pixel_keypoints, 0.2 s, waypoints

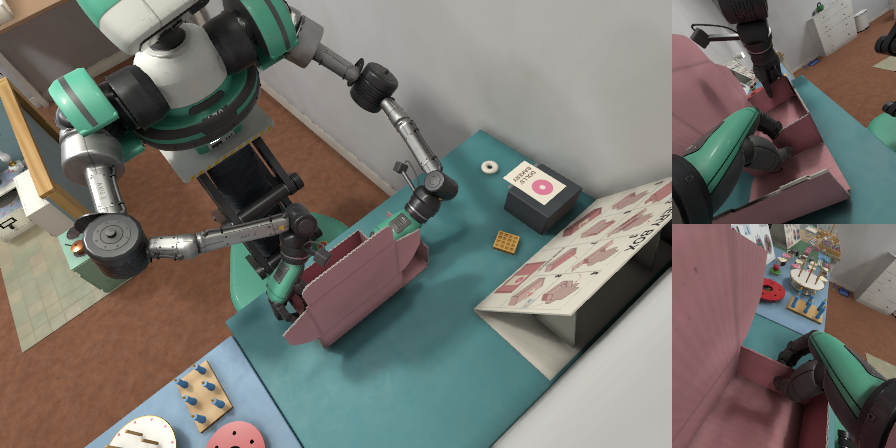R -75 196 908, 36 71 61, -78 58 -22, 10, tips 15 33 124, 24 58 124, 6 58 123, -10 42 57, -22 41 53. L 99 69 983, -17 62 76, 79 -37 49, 0, tips 16 -41 123, 24 -53 126, 7 -52 126, -10 -43 56, -22 -42 51. Camera 1633, -17 -55 -82

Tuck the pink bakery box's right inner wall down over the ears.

R446582514470631510463639511t501521492i498492498m500494498r500500500l500500500 L555496506544540506538545505t502465480i494522489m497521486r500500500l501500500
